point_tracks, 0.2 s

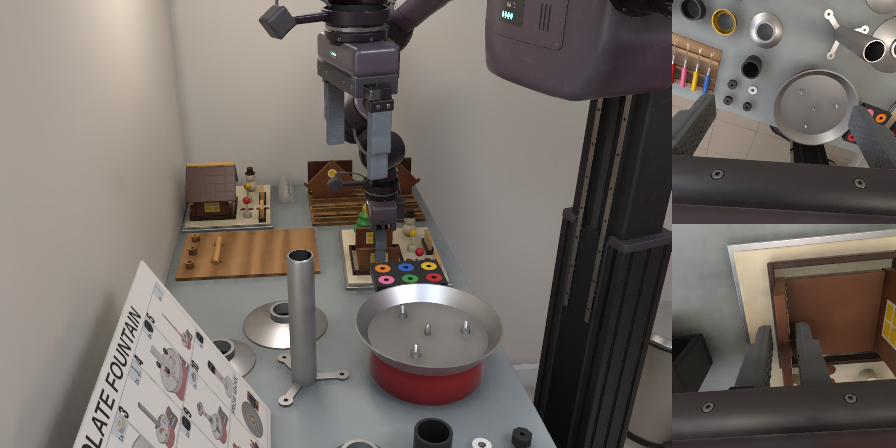R 85 55 1278, 0 90 44, -5 -44 90, 19. L 21 -83 723, 1 90 43, -36 -40 84, 110. Base. Camera 665, 0 -90 -43
0: (380.0, 194.9, 1.226)
1: (379.5, 255.7, 1.261)
2: (377.3, 246.4, 1.296)
10: (354.5, 37.9, 0.671)
11: (332.9, 131.9, 0.778)
12: (378.3, 167.8, 0.668)
base: (0.000, 0.000, 0.000)

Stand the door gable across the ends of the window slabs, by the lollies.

0: (380.1, 193.8, 1.225)
1: (379.5, 254.7, 1.260)
2: (377.3, 245.4, 1.295)
10: (354.9, 37.6, 0.671)
11: (333.2, 131.5, 0.777)
12: (378.6, 167.6, 0.668)
